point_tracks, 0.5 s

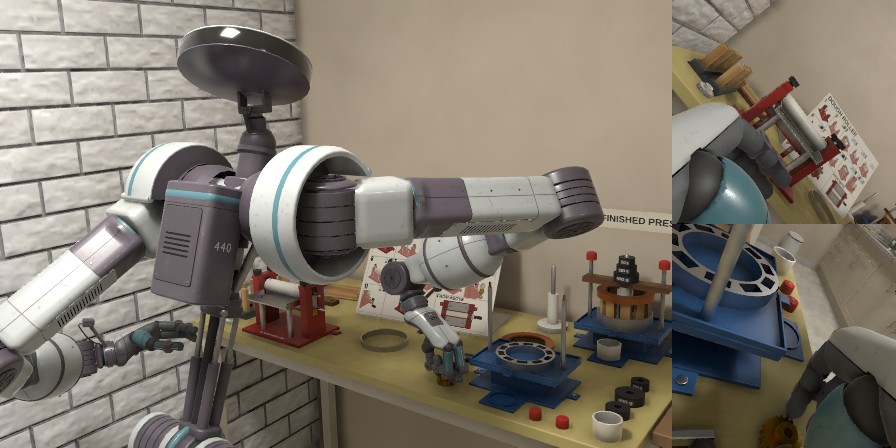R 249 357 1491, 8 98 17, 46 12 -88, 15, tips 24 34 133, 26 84 135, 9 54 93. L -378 286 1621, 97 4 -22, -23 24 -94, 60, tips 21 -18 153, 30 -98 155, 6 -98 154. Base. Camera 675, -5 -98 -20
0: (440.9, 328.7, 1.471)
1: (439.0, 376.3, 1.507)
2: (448.3, 381.3, 1.476)
3: (0.024, 0.034, 0.133)
4: (0.026, 0.084, 0.135)
5: (0.009, 0.054, 0.093)
10: (139.2, 334.2, 1.647)
11: (175.6, 344.8, 1.583)
12: (189.9, 331.7, 1.658)
13: (0.021, -0.018, 0.153)
14: (0.030, -0.098, 0.155)
15: (0.006, -0.098, 0.154)
base: (0.000, 0.000, 0.000)

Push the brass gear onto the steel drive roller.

0: (440.9, 328.8, 1.471)
1: (440.2, 377.0, 1.503)
2: (447.0, 380.6, 1.480)
3: (0.024, 0.038, 0.133)
4: (0.026, 0.075, 0.135)
5: (0.009, 0.055, 0.093)
10: (139.2, 334.4, 1.647)
11: (175.6, 345.0, 1.583)
12: (189.9, 331.8, 1.658)
13: (0.022, -0.018, 0.153)
